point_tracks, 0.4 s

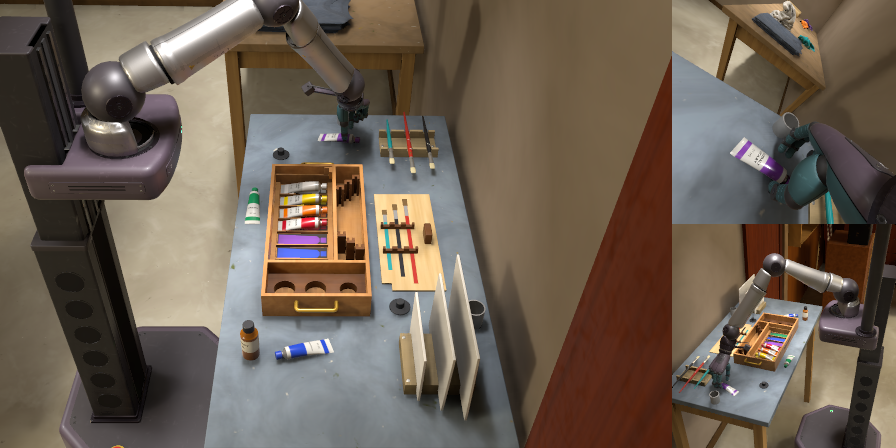R 27 -249 1872, -2 74 67, 15 -66 73, 43, tips 15 18 124, 24 76 125, 6 76 125, -10 40 66, -22 39 59. Base. Camera 1108, 2 -74 -67
0: (346.6, 89.9, 1.791)
1: (343.6, 135.9, 1.849)
2: (346.8, 122.5, 1.895)
3: (0.015, 0.018, 0.124)
4: (0.024, 0.076, 0.125)
5: (0.006, 0.076, 0.125)
6: (-0.010, 0.040, 0.066)
7: (-0.022, 0.039, 0.059)
base: (0.000, 0.000, 0.000)

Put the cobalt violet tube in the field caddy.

0: (345.8, 96.3, 1.803)
1: (342.3, 140.4, 1.865)
2: (346.6, 129.9, 1.902)
3: (0.015, 0.024, 0.124)
4: (0.024, 0.070, 0.125)
5: (0.006, 0.068, 0.125)
7: (-0.021, 0.039, 0.060)
